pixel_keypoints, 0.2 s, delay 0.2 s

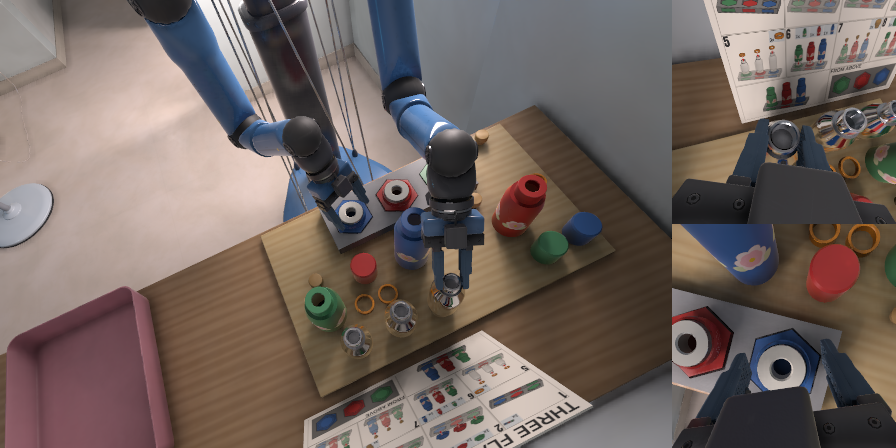R 34 -30 826, 45 62 65, -66 72 -23, 76. L 204 99 629, 10 95 31, -99 6 14, 33. Base. Camera 829, -15 -43 -89

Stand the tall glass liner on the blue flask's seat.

R488460388527502386505536393 L614482484600581485628579486 B500500500
